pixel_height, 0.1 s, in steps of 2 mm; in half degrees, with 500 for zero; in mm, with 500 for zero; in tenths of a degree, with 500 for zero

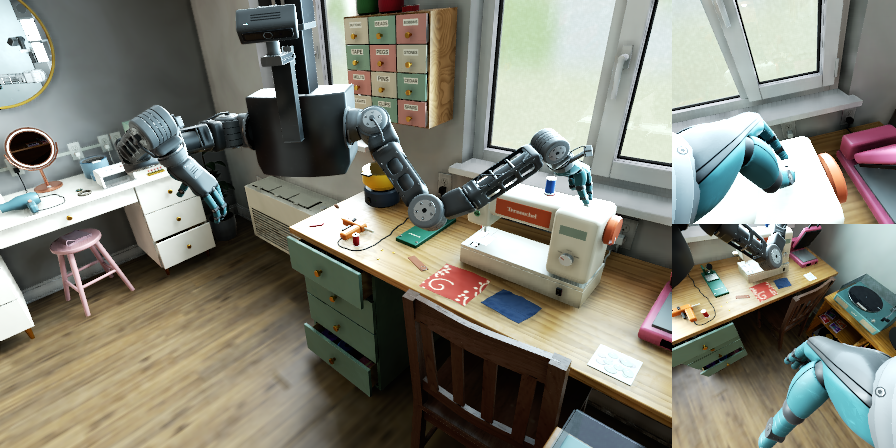R -376 405 924, -33 87 37, 87 43 -23, 96, tips 15 -12 123, 21 106 124, 4 106 125, -13 107 122. L 659 544 1043, 31 91 -26, -65 0 -76, 7, tips 15 -32 124, 16 -63 125, 7 -45 63, -10 -43 56. Base. Camera 1616, -4 47 88, 100 9 0

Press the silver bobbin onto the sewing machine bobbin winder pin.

R200202606i500500500r500500500 L587196539500500500505t500504500i499495500m500500500r500500500 B500500500
